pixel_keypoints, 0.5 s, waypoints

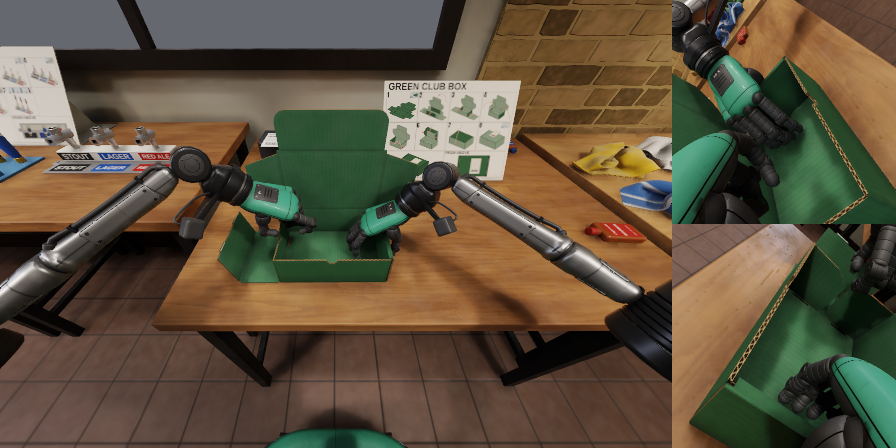R 90 66 528, 4 72 70, -100 1 4, 66, tips 15 6 124, 21 87 125, 4 87 125, -13 88 122, -27 90 109. L -98 23 482, 7 56 83, -100 8 3, 26, tips 16 -18 106, 16 -75 108, 7 -43 74, -10 -40 66, -21 -39 59. Base. Head 0 32. Camera 438, 0 -71 -70

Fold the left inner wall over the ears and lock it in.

R541492520556545517517546517t500500500i500500500m500500500r500500500l499500500 L365443488396502490416496477t500500500i500500500m500500500r500500499l500500500 B500500500
